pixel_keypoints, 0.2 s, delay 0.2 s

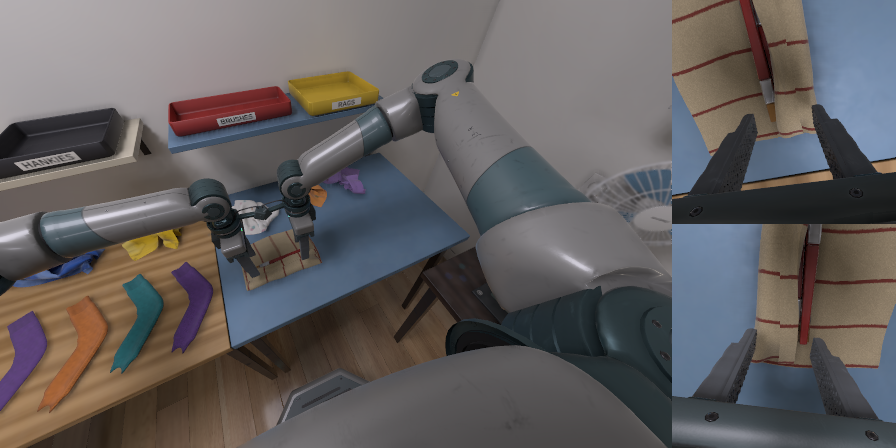R -107 72 702, -5 67 75, -39 -70 60, 60. L -246 115 661, 5 63 77, 39 70 -60, 61. Base. Head -23 49. Camera 650, 0 -65 -76

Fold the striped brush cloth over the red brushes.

R470497545477545547470521536 L394535520410585520407555511
